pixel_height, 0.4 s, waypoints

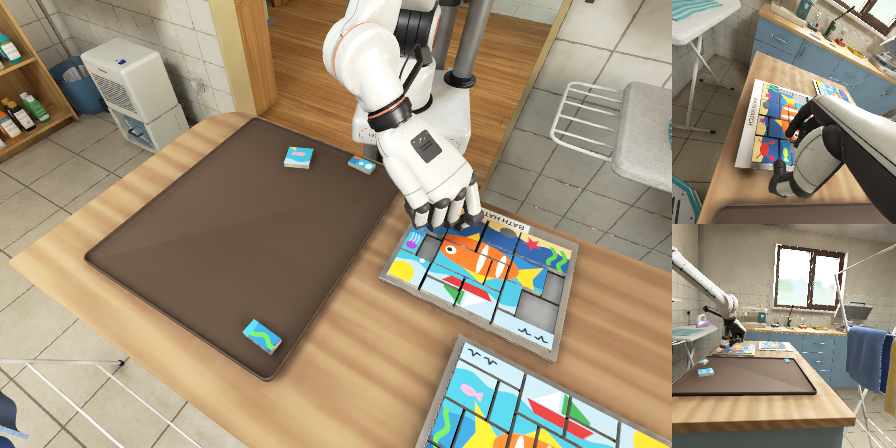R 172 485 419, 14 98 11, 65 -1 -76, 30, tips 22 31 157, 23 103 159, 9 62 105, -14 57 94, -30 55 84. Base. Camera 526, 0 78 63, 100 0 0

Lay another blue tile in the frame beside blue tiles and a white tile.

R360175041501548501501t500500500i500500500m500500500r500500499l500499499 B500500500
